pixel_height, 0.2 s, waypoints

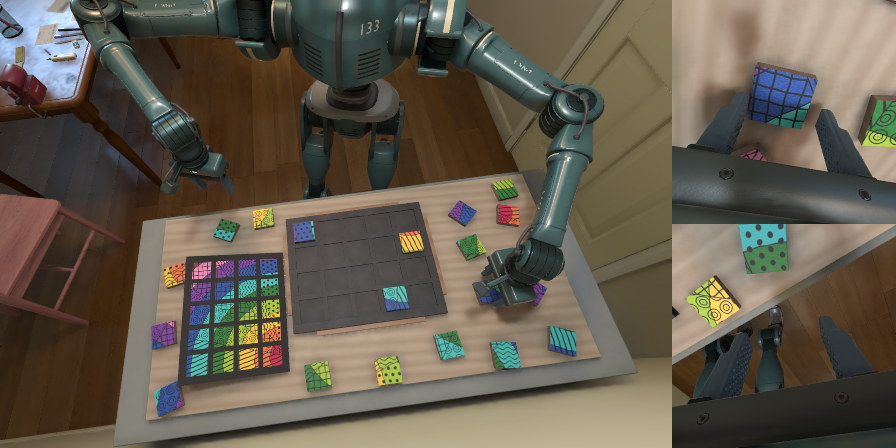R -329 684 414, -1 100 1, -98 -1 18, 63. L 341 776 176, 1 100 -1, -17 1 98, 63. Base. Camera 820, -4 91 41, 100 4 0

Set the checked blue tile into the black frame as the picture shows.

R215186136 L490289041500499499500 B500500500
